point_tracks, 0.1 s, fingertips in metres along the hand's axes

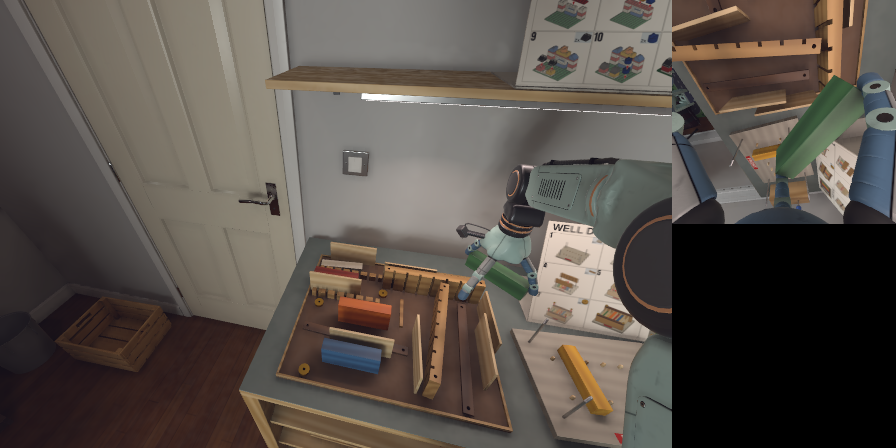R 367 130 649, 0 80 61, 82 -35 46, 142, tips 0 -112 126, 81 42 142, -81 43 142. Base. Camera 1573, 0 -80 -60
0: (506.8, 239.0, 0.576)
1: (467.8, 292.8, 0.611)
2: (505.4, 262.8, 0.686)
3 thumb: (0.000, -0.112, 0.126)
4 index: (0.081, 0.042, 0.142)
5 middle: (-0.081, 0.043, 0.142)
base: (0.000, 0.000, 0.000)

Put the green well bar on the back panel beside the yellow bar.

0: (534.1, 251.3, 0.546)
1: (484.6, 301.4, 0.593)
2: (535.1, 278.7, 0.644)
4 index: (0.064, 0.039, 0.149)
5 middle: (-0.064, 0.040, 0.148)
